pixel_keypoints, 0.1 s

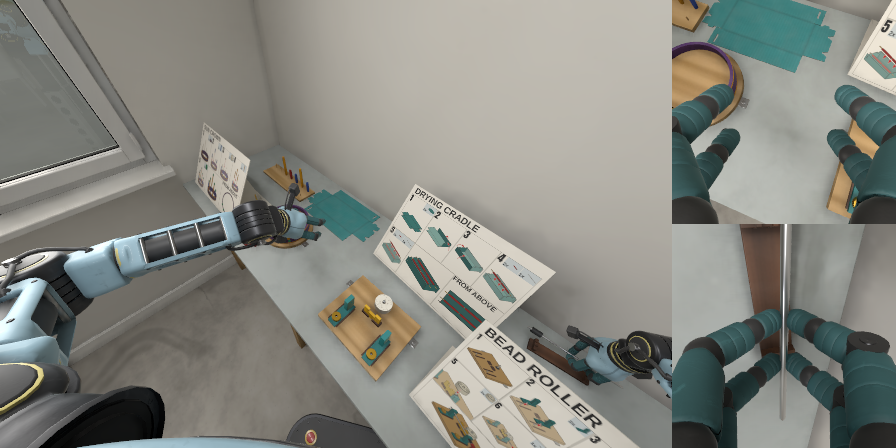R 628 349 622, 17 52 84, 65 -70 30, 0, tips 19 -8 130, 19 9 131, -19 8 131, -19 -9 130. L -82 -4 662, 32 -1 95, 90 33 -30, 69, tips 19 42 131, 19 -42 131, -19 -42 131, -19 42 131. Base. Camera 761, 0 -68 -74

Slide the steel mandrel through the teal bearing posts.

R797695437756709441759704435t500510495i500485493m500484492r500515492 L446496500482503502457490498t500500500i500500500m500500500r500500500 B500500500
